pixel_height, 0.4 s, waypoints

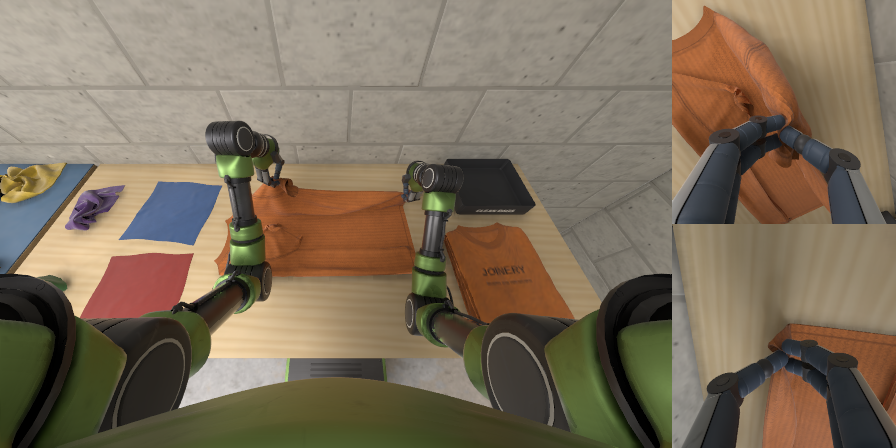R 250 619 514, 0 97 25, 21 24 -95, 0, tips 0 -4 141, 12 6 144, -12 7 144. L -193 531 500, 0 99 11, 48 -10 87, 0, tips 0 4 141, 12 -7 144, -12 -8 145. Base. Head 0 58. Camera 721, 0 85 53, 100 0 0

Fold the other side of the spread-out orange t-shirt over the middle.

R404186096487500500500t500514493i500486493m500487494 L278165182494499500500t500486492i500513494m500514494 B500500500
